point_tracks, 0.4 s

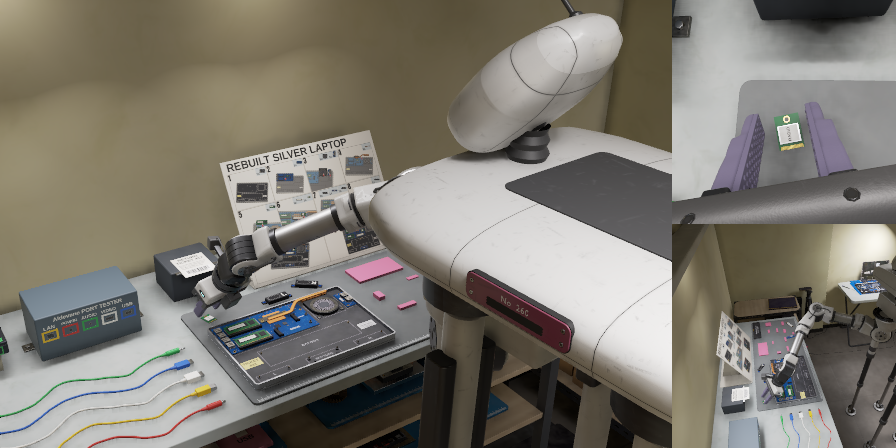R -276 178 1737, -44 53 73, 69 -32 64, 34. Base. Camera 962, 0 -90 -44
0: (225.2, 279.3, 1.649)
1: (196.3, 310.8, 1.719)
2: (216.4, 301.0, 1.754)
base: (0.000, 0.000, 0.000)

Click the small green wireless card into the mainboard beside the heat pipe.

0: (225.6, 286.3, 1.656)
1: (196.8, 317.4, 1.727)
2: (216.8, 307.5, 1.762)
